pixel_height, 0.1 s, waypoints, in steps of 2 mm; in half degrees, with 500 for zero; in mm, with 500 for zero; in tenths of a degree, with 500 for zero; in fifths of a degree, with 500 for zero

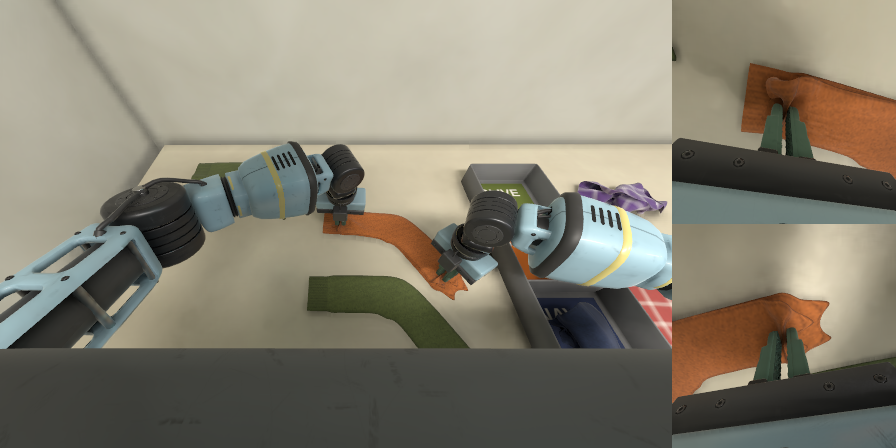R 252 528 243, 0 100 -1, 51 0 -86, 9. L 12 527 397, 1 99 15, 100 0 -6, 6. Base. Head 0 54. Camera 1346, 0 81 59, 100 0 0

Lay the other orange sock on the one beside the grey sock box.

R446274409499500500509 L338219409501500499512 B500500500 E500496
